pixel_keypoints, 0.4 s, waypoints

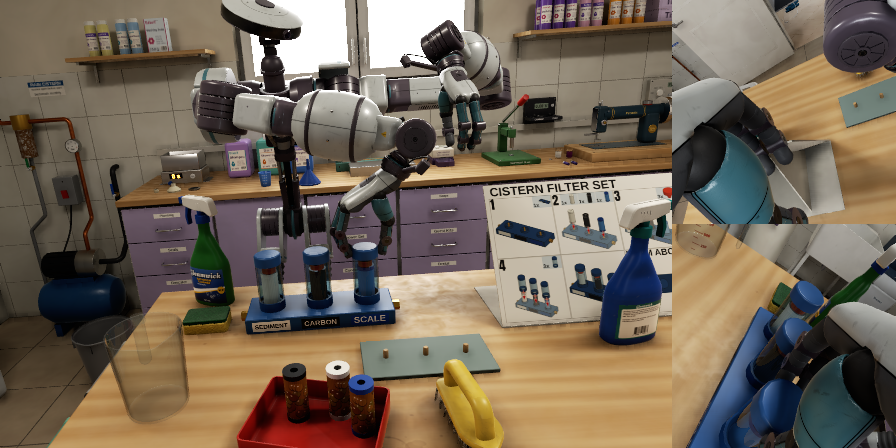R 62 50 1013, 7 95 31, -100 5 5, 49, tips 22 23 153, 30 94 155, 6 91 155. L 285 -196 1105, 6 95 30, -28 -27 92, 46, tips 21 -25 153, 30 -91 155, 6 -91 155. Base. Camera 522, -7 -95 -31

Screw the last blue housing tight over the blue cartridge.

R526453499546532501511535498t500499500i500501500m500502500 L620295500611372503628376497t500500500i500500500m500500500 B500500500
